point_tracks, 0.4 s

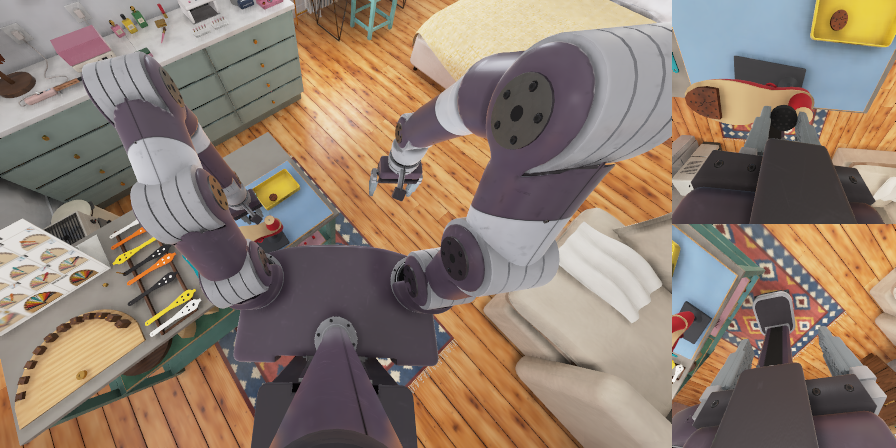R 153 -96 634, 0 36 93, 100 2 -1, 94. L -288 -26 787, -1 35 94, 84 -51 20, 37. Base. Camera 1777, 0 -36 -93
0: (400.6, 163.2, 0.522)
1: (368.9, 188.8, 0.634)
2: (409.3, 189.6, 0.633)
10: (239.6, 200.2, 0.675)
11: (260.2, 211.5, 0.793)
12: (245.5, 219.7, 0.781)
base: (0.000, 0.000, 0.000)

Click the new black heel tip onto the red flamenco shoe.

0: (401.2, 163.2, 0.522)
1: (369.3, 188.8, 0.634)
2: (409.6, 189.6, 0.634)
10: (255.3, 201.7, 0.698)
11: (272.1, 213.1, 0.815)
12: (260.5, 219.9, 0.806)
